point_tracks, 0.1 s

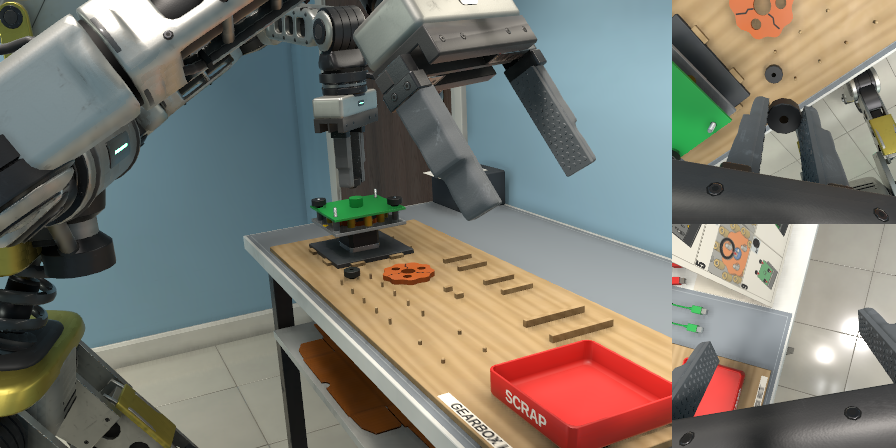R 115 -31 410, 47 87 -15, -68 25 -69, 110. L 23 -70 1004, 9 96 27, -48 28 -83, 25. Base. Camera 378, -8 -96 -27
0: (428.6, 6.1, 0.428)
1: (574.9, 151.2, 0.455)
2: (468.2, 194.8, 0.365)
10: (344.1, 92.9, 0.972)
11: (343.8, 178.9, 0.986)
12: (357.7, 172.3, 1.023)
base: (0.000, 0.000, 0.000)

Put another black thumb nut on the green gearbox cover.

0: (428.8, 5.6, 0.428)
1: (574.7, 151.0, 0.455)
2: (468.3, 194.4, 0.365)
10: (338.6, 91.9, 0.997)
11: (342.8, 175.0, 1.013)
12: (347.1, 170.1, 1.046)
